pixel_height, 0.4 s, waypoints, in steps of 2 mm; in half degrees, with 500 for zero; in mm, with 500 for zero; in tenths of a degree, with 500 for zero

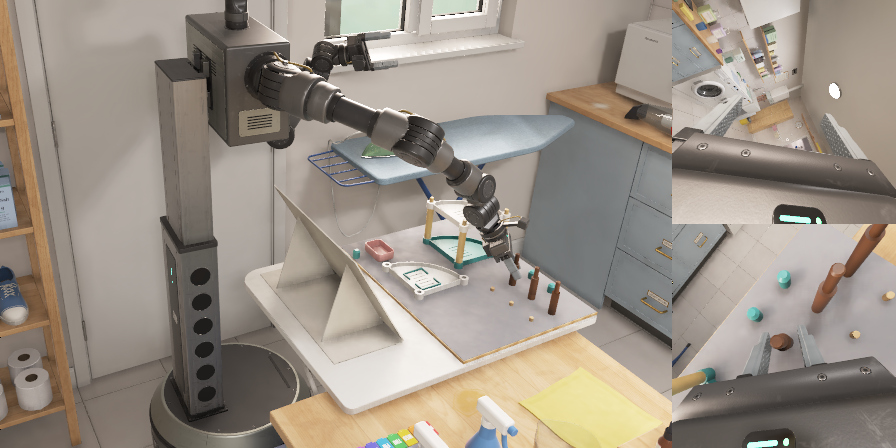R 529 1055 1686, 55 83 -9, -15 0 -99, 37. L 188 612 2192, 95 -20 -22, -28 -84 -46, 110. Base. Camera 2010, 2 48 87, 100 -4 0

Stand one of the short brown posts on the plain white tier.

R515269477500500500463 L389049699 B500500500
